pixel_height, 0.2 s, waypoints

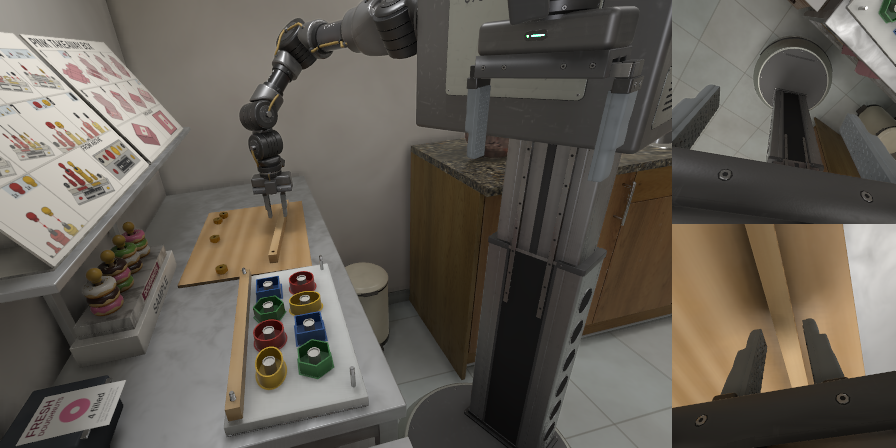R -213 430 991, 0 100 0, 100 0 4, 34. L 185 110 351, 0 100 0, -61 0 79, 110. Base. Camera 506, -4 44 90, 100 8 0

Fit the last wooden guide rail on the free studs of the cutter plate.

R278215060500501500500 L529154396 B500500500
